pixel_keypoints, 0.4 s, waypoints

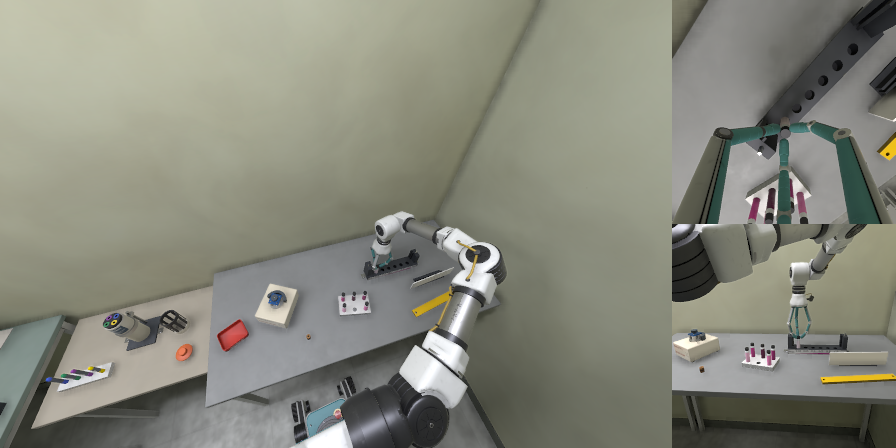R 205 205 1112, 1 66 75, 48 66 -58, 17, tips 0 -13 199, 14 9 200, -14 8 199. Base. Camera 1060, 0 -66 -75

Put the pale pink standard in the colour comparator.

R538542441532558450538570441t500491500i506503500m494503500 B500500500
